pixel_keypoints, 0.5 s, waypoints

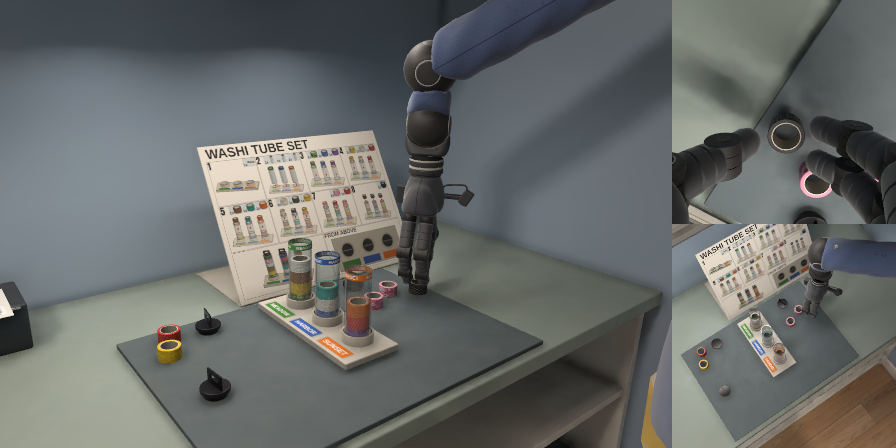R 155 82 1061, -1 96 29, -38 26 -89, 38, tips 0 -31 176, 15 29 178, -15 30 178. Base. Camera 442, 1 -96 -29

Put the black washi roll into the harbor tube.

R585487505584574499578585512t500508500i500492500m500490500 B500500500
